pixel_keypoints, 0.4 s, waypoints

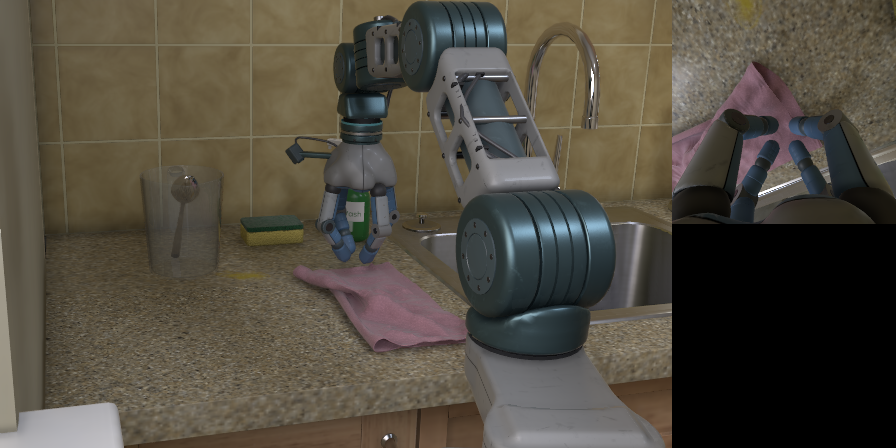R 31 35 1313, -3 96 28, 84 -13 53, 25, tips 0 -22 157, 22 0 157, 0 22 157, -22 0 157. Camera 1355, 3 -96 -28

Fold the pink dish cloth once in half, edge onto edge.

R491387485475512484504506486t500498500i502500500m500503500r497500500
